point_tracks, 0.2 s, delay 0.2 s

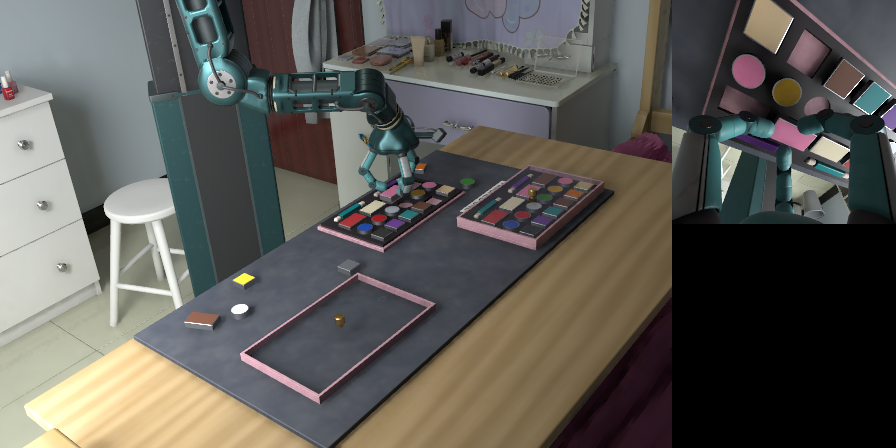R 123 -68 1572, 8 90 44, -65 38 -66, 31, tips 0 -21 134, 22 13 136, -22 13 136. Base. Camera 730, -10 -88 -47
0: (392.4, 134.6, 1.520)
1: (402.7, 185.7, 1.589)
2: (387.7, 194.5, 1.555)
3: (0.000, -0.021, 0.134)
4: (0.022, 0.013, 0.136)
5: (-0.022, 0.013, 0.136)
base: (0.000, 0.000, 0.000)

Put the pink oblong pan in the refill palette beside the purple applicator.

0: (391.9, 132.0, 1.518)
1: (400.1, 184.6, 1.582)
2: (389.3, 190.8, 1.558)
3: (0.000, -0.022, 0.134)
4: (0.016, 0.010, 0.133)
5: (-0.016, 0.010, 0.133)
